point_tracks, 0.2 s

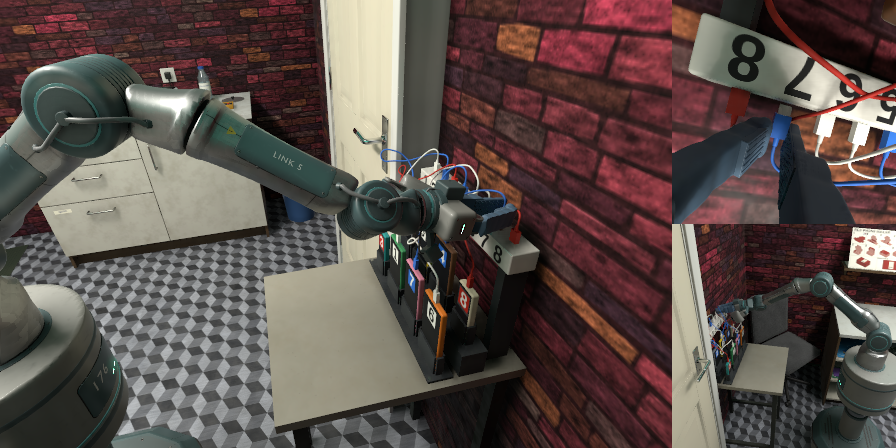R 276 -26 641, 92 -3 38, -35 -49 80, 14. Base. Camera 1360, -6 -85 -52
0: (440.5, 208.9, 0.595)
1: (505.7, 212.2, 0.628)
2: (491.9, 203.2, 0.654)
base: (0.000, 0.000, 0.000)

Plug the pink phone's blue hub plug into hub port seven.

0: (440.1, 210.7, 0.597)
1: (502.2, 211.5, 0.635)
2: (494.0, 206.0, 0.651)
